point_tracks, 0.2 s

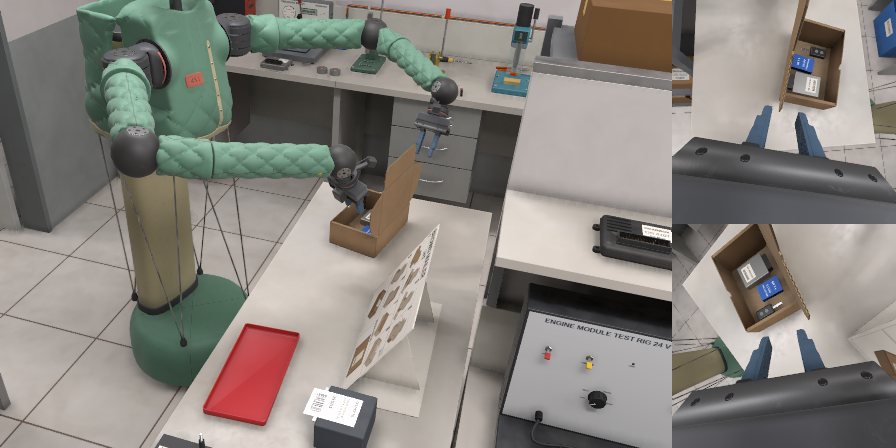R 53 -53 1841, 21 52 83, 70 52 -50, 36. L 287 -236 2114, -32 95 3, -86 -30 40, 34. Base. Camera 1180, 4 -84 -55
0: (345.3, 180.1, 1.741)
1: (346.5, 199.3, 1.855)
2: (360.6, 209.3, 1.827)
10: (434.8, 116.0, 2.111)
11: (415.4, 148.8, 2.125)
12: (430.5, 153.0, 2.103)
base: (0.000, 0.000, 0.000)

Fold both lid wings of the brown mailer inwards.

0: (351.0, 182.0, 1.725)
1: (351.9, 200.3, 1.839)
2: (368.1, 208.2, 1.814)
10: (434.9, 116.0, 2.111)
11: (415.4, 148.7, 2.125)
12: (430.5, 153.0, 2.104)
